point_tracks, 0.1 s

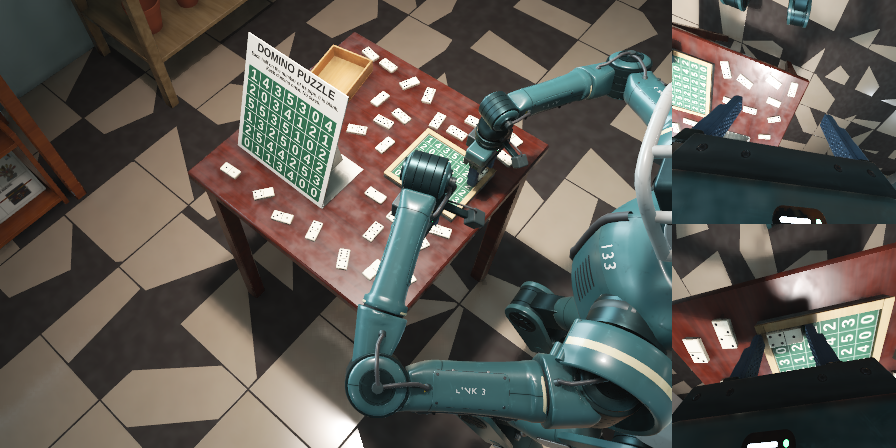R 329 -119 1359, 4 50 87, -66 66 -35, 58. L 139 34 1038, 4 50 86, -56 73 -40, 110. Base. Camera 1879, -4 -50 -86
0: (489.4, 138.1, 1.255)
1: (489.3, 160.1, 1.373)
2: (469.7, 181.7, 1.345)
10: (420.3, 206.2, 0.934)
11: (395.3, 270.9, 1.012)
12: (433.3, 215.5, 1.064)
base: (0.000, 0.000, 0.000)

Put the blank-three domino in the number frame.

0: (489.8, 136.3, 1.250)
1: (489.8, 158.5, 1.368)
2: (470.1, 180.2, 1.340)
